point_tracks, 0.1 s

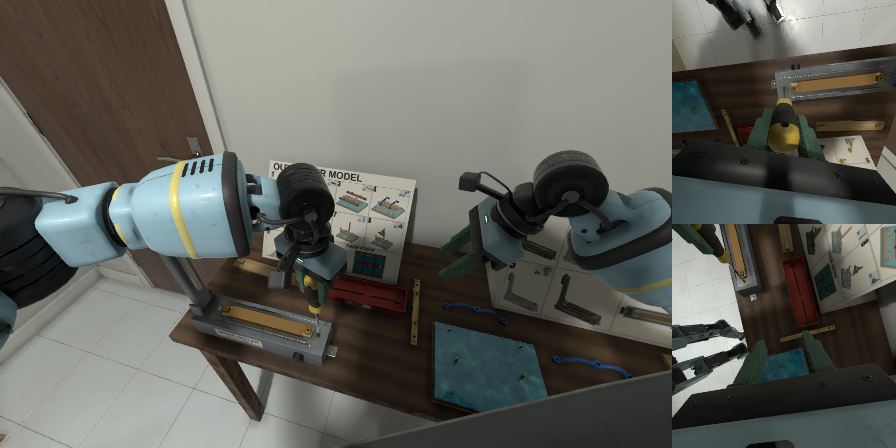R 205 67 490, -44 57 69, 30 -63 72, 50. L -39 122 493, 1 76 65, -82 -37 44, 33. Base. Head -10 41. Camera 643, 0 -76 -66
0: (505.4, 221.6, 0.407)
1: (447.4, 274.4, 0.465)
2: (447.4, 246.2, 0.515)
10: (308.3, 243.0, 0.415)
11: (302.4, 282.9, 0.505)
12: (324.9, 296.6, 0.481)
base: (0.000, 0.000, 0.000)
head: (-0.182, 0.715)

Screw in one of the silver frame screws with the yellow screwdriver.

0: (505.3, 221.5, 0.407)
1: (447.3, 276.5, 0.461)
2: (447.4, 244.4, 0.519)
10: (308.5, 244.2, 0.417)
11: (309.7, 287.6, 0.500)
12: (317.4, 293.6, 0.490)
head: (-0.183, 0.714)
